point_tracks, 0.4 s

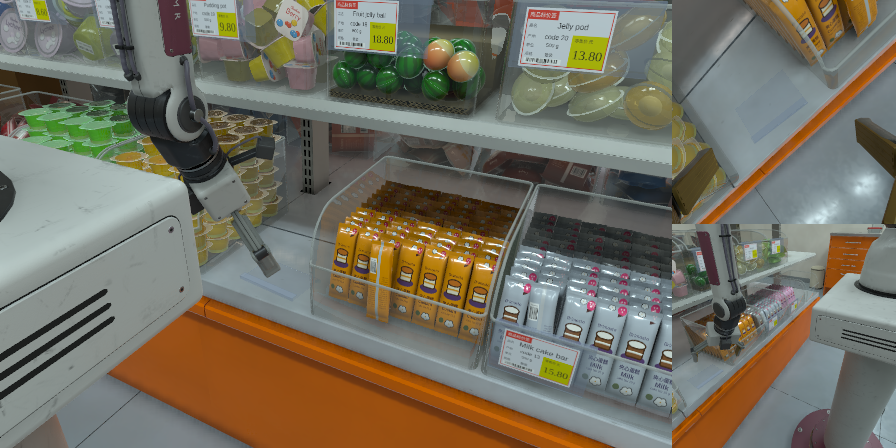R -136 27 824, 24 59 77, 50 60 -62, 143. Camera 554, 0 -88 -48
0: (221.1, 192.3, 0.731)
1: (232.7, 210.3, 0.874)
2: (273.0, 272.6, 0.773)

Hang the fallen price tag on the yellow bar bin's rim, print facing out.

0: (215.8, 238.3, 0.790)
1: (221.9, 248.9, 0.932)
2: (288.7, 283.6, 0.848)
